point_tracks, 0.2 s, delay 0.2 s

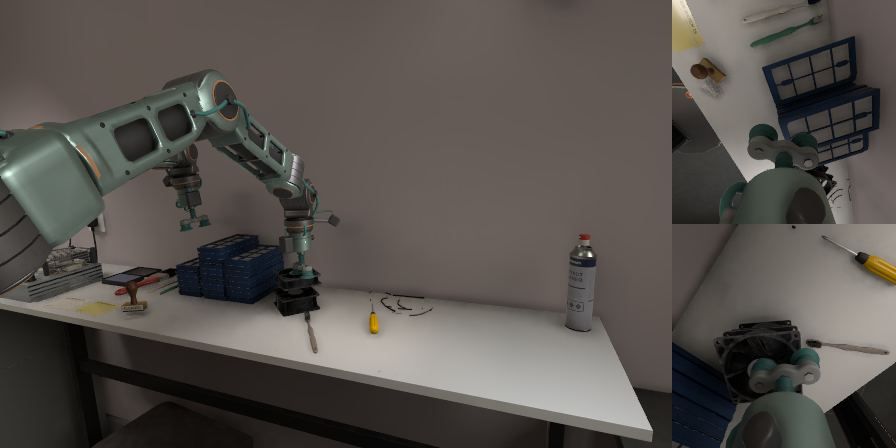R -78 120 943, 5 99 16, 55 10 -83, 0. L -360 9 1032, 13 96 24, 82 -24 52, 40. Camera 1125, -4 -98 -19
0: (298.1, 223.7, 0.924)
1: (299.6, 273.1, 0.951)
2: (303.7, 274.9, 0.935)
10: (184.8, 180.4, 1.003)
11: (206.4, 223.7, 1.047)
12: (183.1, 229.3, 1.016)

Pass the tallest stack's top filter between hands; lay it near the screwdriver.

0: (297.6, 227.1, 0.928)
1: (299.3, 276.4, 0.954)
2: (303.3, 278.1, 0.938)
10: (186.0, 184.0, 1.002)
11: (207.6, 227.1, 1.047)
12: (184.3, 232.9, 1.016)
